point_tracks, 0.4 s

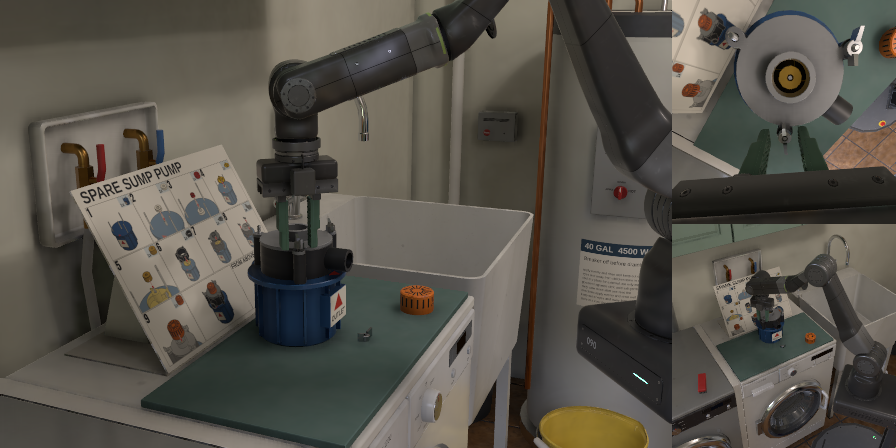R -56 23 1206, 1 96 27, 96 -8 27, 32. Camera 530, -1 -96 -27
0: (295.8, 158.9, 1.174)
1: (280.3, 240.3, 1.199)
2: (314.4, 237.2, 1.213)

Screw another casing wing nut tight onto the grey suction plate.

0: (289.3, 156.0, 1.152)
1: (274.1, 239.4, 1.175)
2: (308.3, 235.6, 1.192)
